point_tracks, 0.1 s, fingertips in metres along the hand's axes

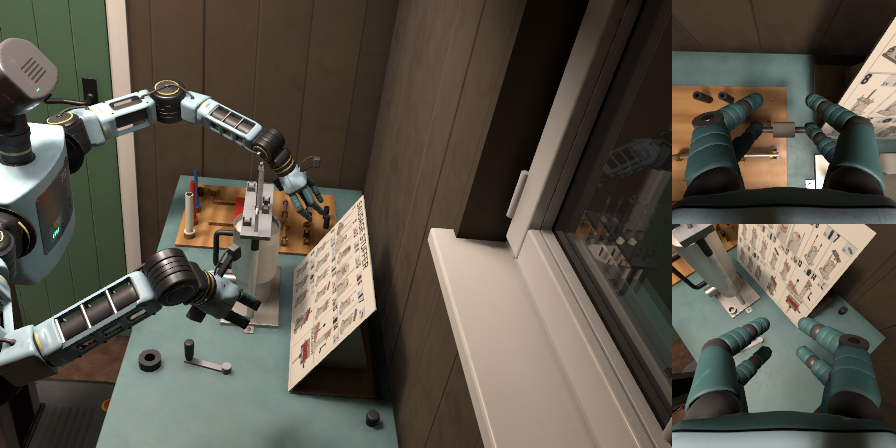R -174 147 1141, 34 30 89, 78 43 -44, 28, tips 19 -22 131, 19 22 131, -19 22 131, -19 -23 131. L -60 -45 1690, 51 71 48, 4 54 -84, 43, tips 19 30 131, 19 -29 131, -19 -32 131, -19 32 131. Base. Camera 1870, 13 -81 -57
0: (205.3, 289.9, 1.034)
1: (230.2, 297.2, 1.152)
2: (249.2, 310.1, 1.130)
3 thumb: (0.019, -0.022, 0.131)
4 index: (0.019, 0.022, 0.131)
5 middle: (-0.019, 0.022, 0.131)
6 ring: (-0.019, -0.023, 0.131)
10: (288.8, 173.1, 1.632)
11: (313.1, 212.5, 1.664)
12: (312.9, 200.4, 1.717)
13 thumb: (0.019, 0.030, 0.131)
14 index: (0.019, -0.029, 0.131)
15 middle: (-0.019, -0.032, 0.131)
16 ring: (-0.019, 0.032, 0.131)
base: (0.000, 0.000, 0.000)

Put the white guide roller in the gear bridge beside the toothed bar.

0: (205.2, 289.9, 1.034)
1: (230.1, 297.2, 1.152)
2: (249.2, 310.2, 1.130)
5 middle: (-0.019, 0.023, 0.131)
10: (288.2, 157.2, 1.558)
11: (312.9, 199.4, 1.588)
12: (312.8, 187.6, 1.641)
14 index: (0.019, -0.030, 0.131)
15 middle: (-0.019, -0.021, 0.129)
16 ring: (-0.019, 0.021, 0.129)
